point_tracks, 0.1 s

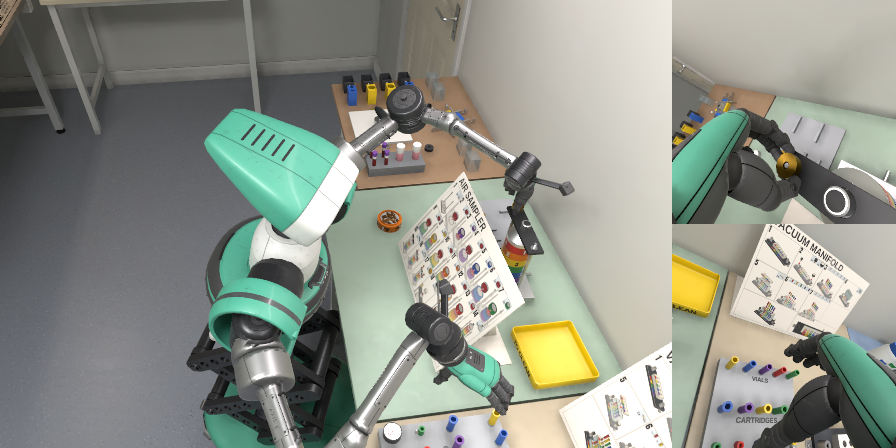R 252 306 1014, -2 69 72, 97 19 -16, 96, tips 15 -12 123, 21 106 124, 4 106 125, -13 107 122, -28 104 102. L 470 -47 1396, -2 68 73, -47 64 -61, 24, tips 15 -28 124, 24 -67 125, 7 -67 125, -10 -41 65, -22 -39 59. Base. Camera 1188, 2 -69 -72
0: (483.0, 352.9, 0.928)
1: (438.3, 378.6, 1.024)
2: (500.6, 393.5, 1.005)
3: (0.015, -0.012, 0.123)
4: (0.021, 0.106, 0.124)
5: (0.004, 0.106, 0.125)
6: (-0.013, 0.107, 0.122)
7: (-0.028, 0.104, 0.102)
10: (530.5, 169.5, 1.309)
11: (515.0, 209.9, 1.383)
12: (519.4, 199.5, 1.409)
13: (0.015, -0.028, 0.124)
14: (0.024, -0.067, 0.125)
15: (0.007, -0.067, 0.125)
16: (-0.010, -0.041, 0.065)
17: (-0.022, -0.039, 0.059)
base: (0.000, 0.000, 0.000)

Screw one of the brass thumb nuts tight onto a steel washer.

0: (483.0, 352.9, 0.927)
1: (438.3, 378.6, 1.023)
2: (500.6, 393.5, 1.005)
10: (530.3, 169.6, 1.309)
11: (515.5, 208.1, 1.388)
12: (518.6, 201.5, 1.405)
13: (0.016, -0.044, 0.120)
14: (0.023, -0.059, 0.123)
15: (0.006, -0.059, 0.122)
16: (-0.010, -0.041, 0.062)
17: (-0.021, -0.040, 0.056)
